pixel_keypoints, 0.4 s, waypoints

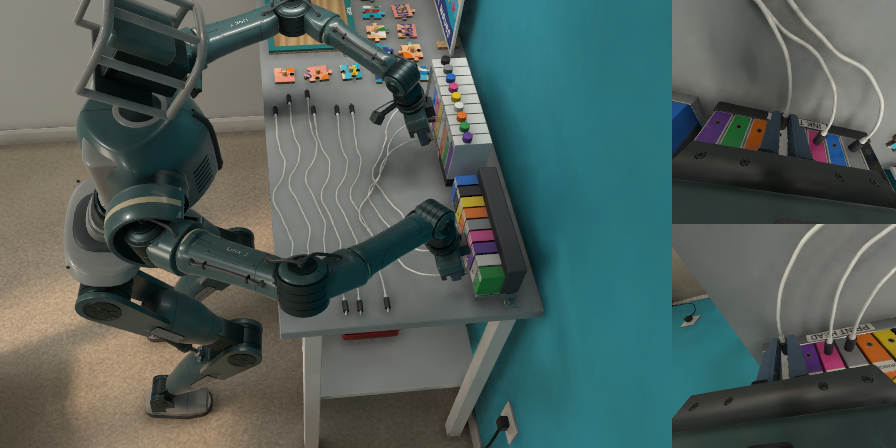R 246 99 1529, 31 52 80, -12 -81 57, 11. L 207 -205 1744, 31 52 79, -11 -81 58, 11. Base. Camera 1348, 3 -58 -81

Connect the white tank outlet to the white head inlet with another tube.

R607526500618575502616563498 L575321500586366498588374502 B500500500
